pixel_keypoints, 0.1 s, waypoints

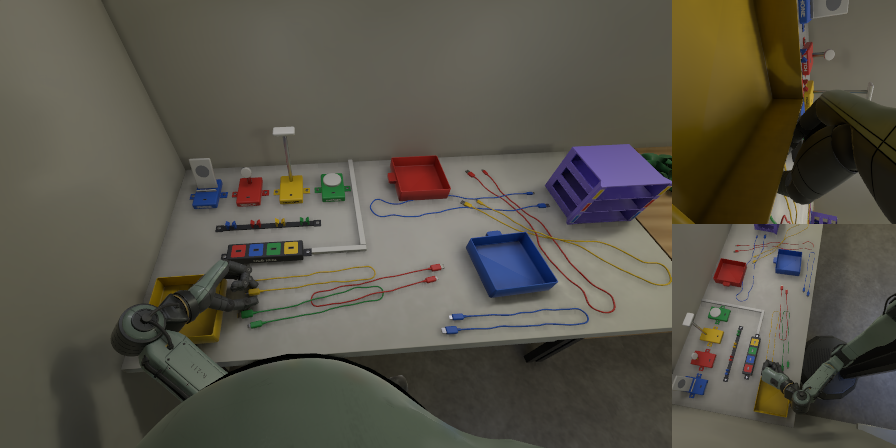R -205 165 764, 72 32 62, -14 -81 57, 11, tips 20 35 149, 21 78 150, 8 52 90, -13 48 80. Base. Head -17 51. Camera 720, 0 -62 -78

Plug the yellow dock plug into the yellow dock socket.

R368586505416606507416594501t500500500i500500500m500500500r500501500 B501500500 E501500
